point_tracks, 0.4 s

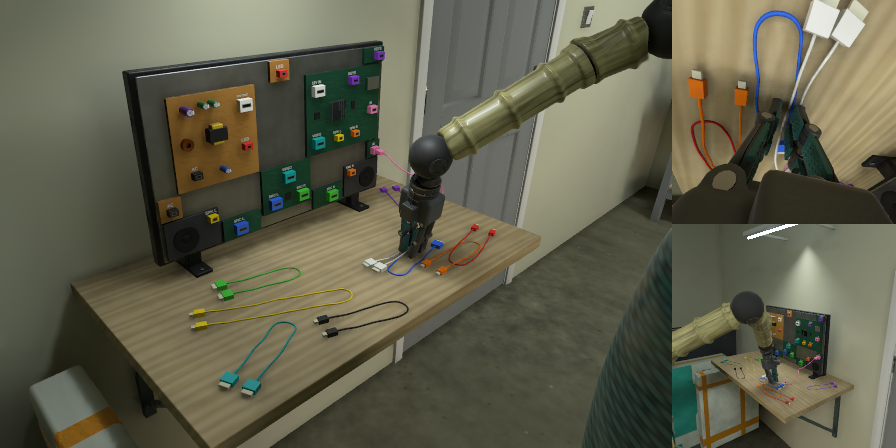R 174 46 1168, -6 78 62, -68 -49 55, 16. Camera 589, 1 -89 -45
0: (420.7, 200.6, 1.093)
1: (418.2, 247.6, 1.158)
2: (406.0, 239.5, 1.178)

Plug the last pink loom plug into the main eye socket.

0: (420.7, 200.7, 1.094)
1: (415.5, 245.8, 1.163)
2: (408.7, 241.3, 1.174)
